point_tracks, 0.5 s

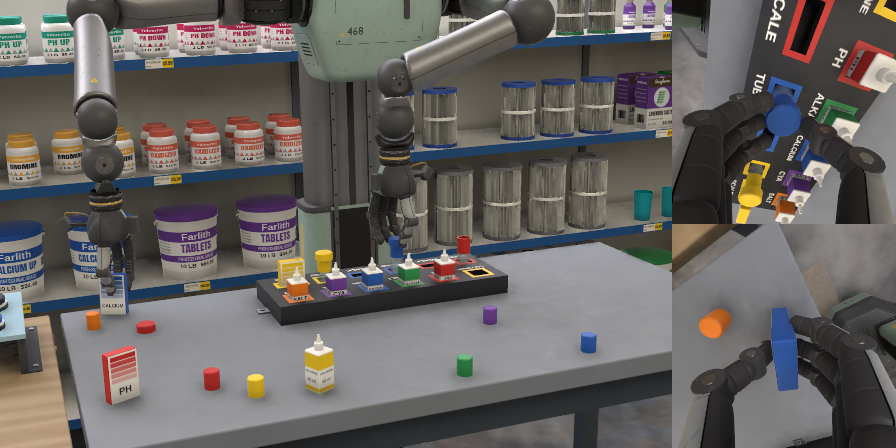R -419 114 1792, 3 97 24, 9 -24 97, 11, tips 0 -15 143, 23 14 147, 0 14 146, -23 14 146. L 118 24 1884, 2 97 25, 55 19 -81, 29, tips 0 24 145, 23 -18 146, 0 -24 147, -23 -18 146. Base. Camera 608, -3 -97 -25
0: (106.7, 221.6, 1.763)
1: (109.4, 286.1, 1.777)
2: (114.6, 281.1, 1.807)
3: (0.000, -0.015, 0.143)
4: (0.023, 0.014, 0.147)
5: (0.000, 0.014, 0.146)
6: (-0.023, 0.014, 0.146)
10: (394.0, 175.8, 1.855)
11: (402.1, 238.0, 1.864)
12: (387.0, 232.9, 1.904)
13: (0.000, 0.024, 0.145)
14: (0.023, -0.018, 0.146)
15: (0.000, -0.024, 0.147)
16: (-0.023, -0.018, 0.146)
base: (0.000, 0.000, 0.000)

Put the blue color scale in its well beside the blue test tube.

0: (105.4, 204.9, 1.755)
1: (109.0, 269.0, 1.774)
2: (112.4, 265.9, 1.794)
3: (0.000, 0.024, 0.117)
4: (0.023, -0.010, 0.135)
5: (0.000, -0.010, 0.134)
6: (-0.023, -0.009, 0.134)
10: (394.1, 179.7, 1.856)
11: (399.7, 241.0, 1.872)
12: (389.5, 237.5, 1.899)
13: (0.000, 0.017, 0.143)
14: (0.023, -0.016, 0.146)
15: (0.000, -0.016, 0.145)
16: (-0.023, -0.016, 0.146)
